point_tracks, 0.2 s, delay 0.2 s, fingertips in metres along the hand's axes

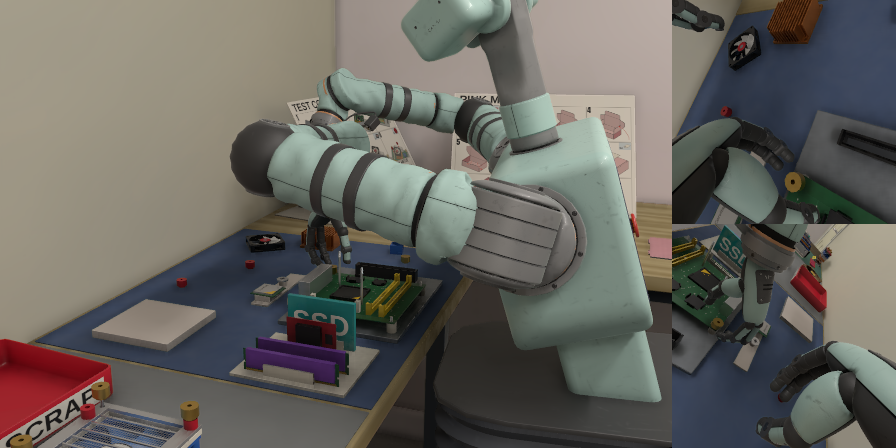R -39 -59 1366, 1 96 28, -60 23 -77, 25, tips 12 20 104, 20 58 106, 5 58 106. L -3 60 1246, 24 97 1, 65 -15 -75, 44, tips 13 -10 105, 20 -65 105, 4 -69 105. Base. Camera 449, 0 -96 -27
0: (313.4, 127.6, 1.333)
1: (321.7, 189.3, 1.384)
2: (306.7, 194.0, 1.349)
3 thumb: (0.012, 0.020, 0.104)
4 index: (0.020, 0.058, 0.106)
5 middle: (0.005, 0.058, 0.106)
10: (316.4, 189.9, 1.245)
11: (345.8, 256.1, 1.222)
12: (321.4, 260.4, 1.271)
13 thumb: (0.013, -0.010, 0.105)
14 index: (0.020, -0.065, 0.105)
15 middle: (0.004, -0.069, 0.105)
base: (0.000, 0.000, 0.000)

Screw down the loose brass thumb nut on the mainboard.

0: (312.3, 127.8, 1.332)
1: (320.9, 189.6, 1.383)
2: (305.7, 194.4, 1.348)
5 middle: (0.005, 0.057, 0.106)
10: (314.1, 190.2, 1.244)
11: (343.7, 256.5, 1.222)
12: (319.2, 260.7, 1.271)
14 index: (0.020, -0.068, 0.105)
15 middle: (0.006, -0.068, 0.105)
base: (0.000, 0.000, 0.001)
